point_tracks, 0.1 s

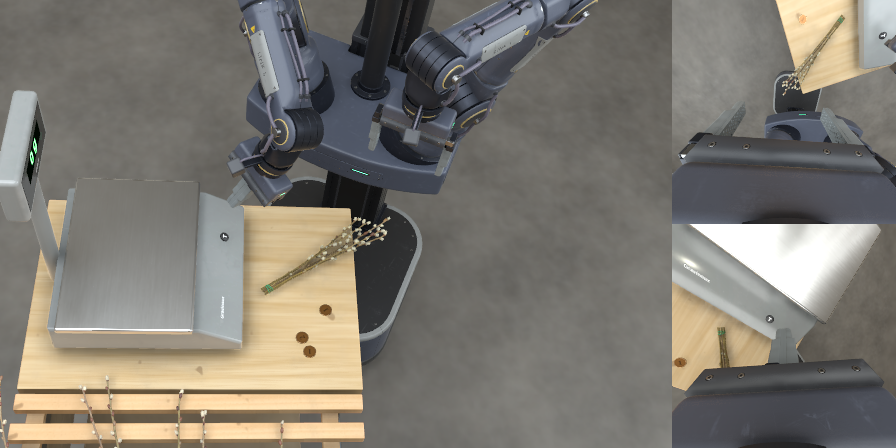R -181 -45 1536, -53 49 69, -58 -81 12, 0. L 120 -118 1439, -12 55 82, -92 -37 11, 110. Camera 1423, 12 -55 -82
0: (266.3, 162.8, 1.453)
1: (238.1, 202.7, 1.535)
2: (231.9, 193.9, 1.538)
10: (420.3, 106.8, 1.340)
11: (370.4, 140.0, 1.446)
12: (441.7, 167.7, 1.431)

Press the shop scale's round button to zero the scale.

0: (274.5, 184.1, 1.476)
1: (241.0, 221.1, 1.553)
2: (235.8, 211.8, 1.556)
10: (419.7, 106.8, 1.340)
11: (370.0, 140.1, 1.446)
12: (441.3, 167.7, 1.431)
